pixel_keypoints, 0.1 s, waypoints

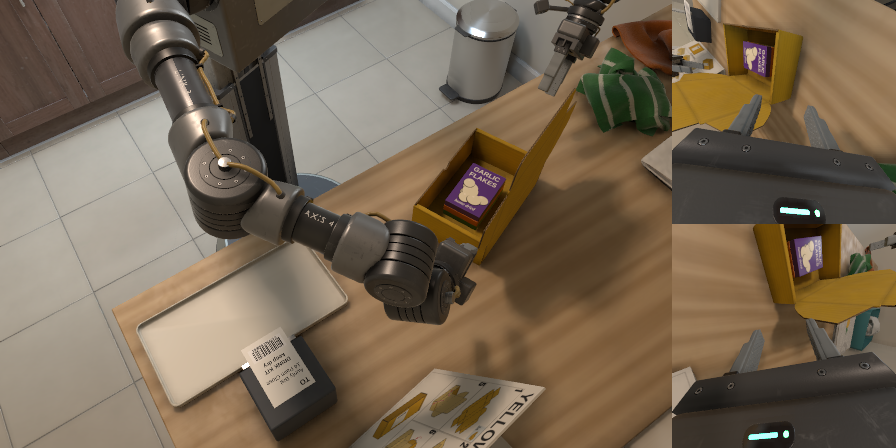R 201 71 915, 46 -10 88, 39 -87 -30, 60. L 427 -274 1129, -38 88 30, 52 -7 85, 60. Base. Camera 1825, -5 -55 -83

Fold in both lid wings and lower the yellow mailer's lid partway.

R601585500612595500634533501 L770223483740315484737308480
